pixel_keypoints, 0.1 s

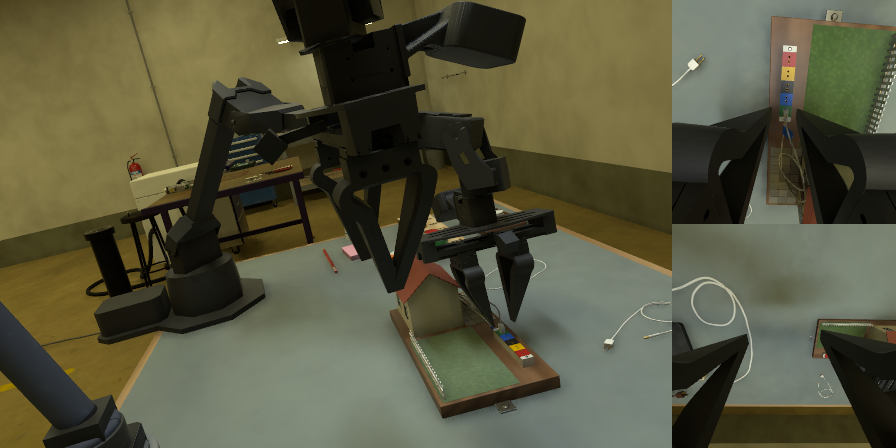R 30 21 315, 24 94 25, -18 -21 96, 66. L 184 99 533, 22 97 10, -97 23 -6, 22. Camera 1109, -22 -95 -24

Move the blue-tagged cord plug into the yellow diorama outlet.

R502271500 L641481502644642501680628501
